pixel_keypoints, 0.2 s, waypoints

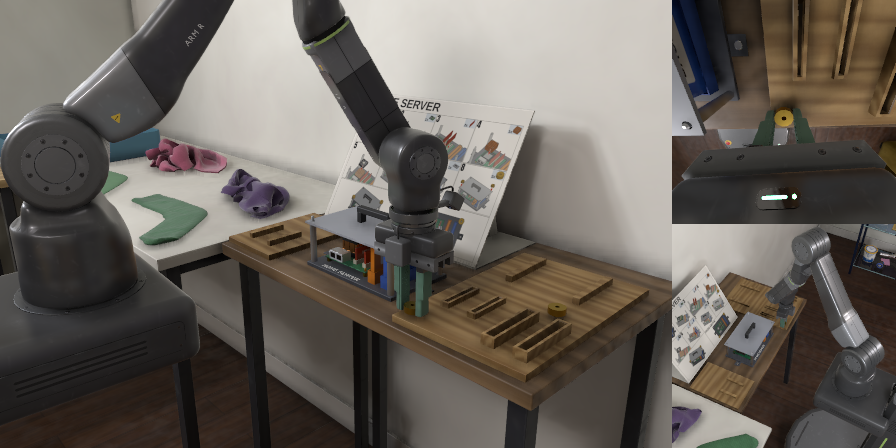R 115 120 933, 3 95 32, 71 21 -68, 25. Base. Camera 446, -2 -95 -32

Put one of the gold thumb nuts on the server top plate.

R576506500565613498585624502 B500500500
